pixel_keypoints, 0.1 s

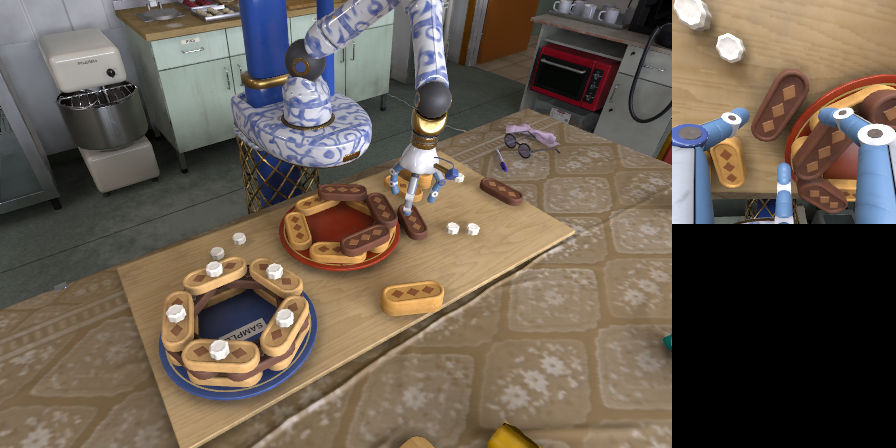R 184 -61 1067, -8 79 61, -98 6 -20, 86, tips 0 -51 147, 44 25 146, -44 25 146. Base. Camera 706, -1 -78 -62

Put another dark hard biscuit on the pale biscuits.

R582407510595468510551472510t500500500i501500500m500500500 B500500500
